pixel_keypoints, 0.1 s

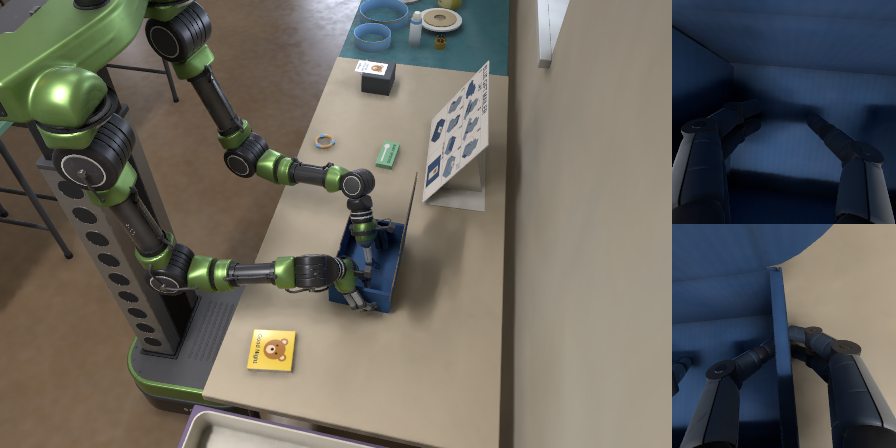R 91 201 1421, 59 64 50, -26 73 -63, 4, tips 0 -9 142, 12 11 145, -12 12 145. L 122 86 1538, 36 61 70, -24 79 -57, 50, tips 0 34 146, 12 -33 146, -12 -33 146. Base. Camera 1243, -1 -66 -75

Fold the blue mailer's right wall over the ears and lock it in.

R507570499534606497534614501t500514493i500478489m500483492 L528510505538564505544529507t500510502i500500500m500500500 B500500500
